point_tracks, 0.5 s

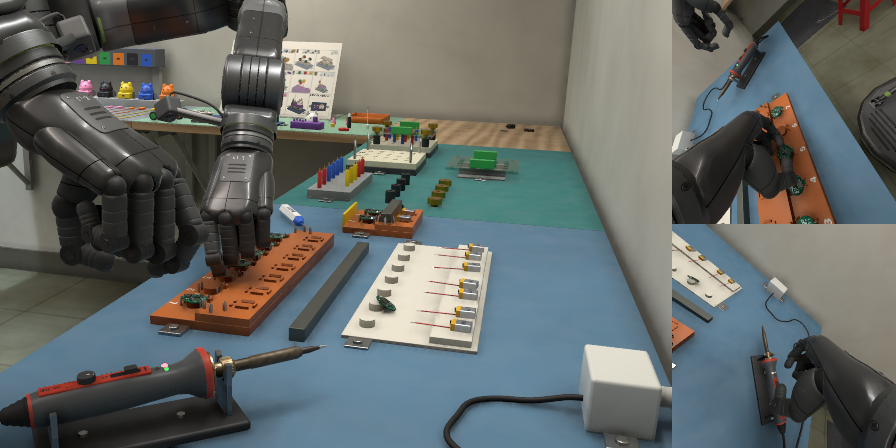R -150 40 535, -3 97 25, 97 8 -22, 15, tips 17 26 107, 18 68 108, 6 43 74, -10 40 66, -22 39 60. L -125 54 848, 0 93 36, 10 -35 93, 9, tips 18 -29 107, 18 -63 107, 7 -44 66, -10 -42 58, -22 -41 53. Base. Camera 1066, 3 -97 -25
0: (121.3, 111.8, 0.506)
1: (106.9, 275.5, 0.539)
2: (150.4, 280.2, 0.531)
3: (0.017, 0.026, 0.107)
4: (0.018, 0.068, 0.108)
5: (0.006, 0.043, 0.074)
6: (-0.010, 0.040, 0.066)
7: (-0.022, 0.039, 0.060)
10: (221.7, 170.1, 0.805)
11: (229.9, 264.9, 0.861)
12: (223.8, 275.5, 0.834)
13: (0.018, -0.029, 0.107)
14: (0.018, -0.063, 0.107)
15: (0.007, -0.044, 0.066)
16: (-0.010, -0.042, 0.058)
17: (-0.022, -0.041, 0.053)
base: (0.000, 0.000, 0.000)

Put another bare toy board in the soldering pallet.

0: (121.2, 111.0, 0.506)
1: (106.7, 274.6, 0.540)
2: (150.5, 279.3, 0.532)
7: (-0.021, 0.039, 0.059)
10: (222.3, 177.9, 0.809)
11: (229.5, 273.5, 0.860)
12: (225.4, 280.8, 0.842)
13: (0.017, -0.031, 0.105)
14: (0.018, -0.059, 0.106)
15: (0.007, -0.045, 0.066)
17: (-0.021, -0.041, 0.053)
